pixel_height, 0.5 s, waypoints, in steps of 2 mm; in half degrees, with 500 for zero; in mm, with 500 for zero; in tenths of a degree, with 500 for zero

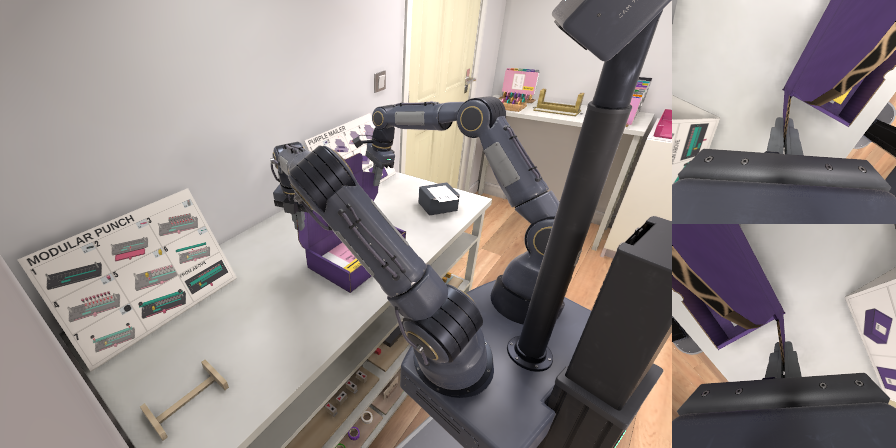R 102 577 1166, -15 99 1, -39 -7 92, 2. L -138 577 913, -1 99 15, 94 7 -34, 2. Base. Camera 1594, -3 54 84, 100 6 0

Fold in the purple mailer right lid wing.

R378184507500543507498 L306226507505458501499 B500500500
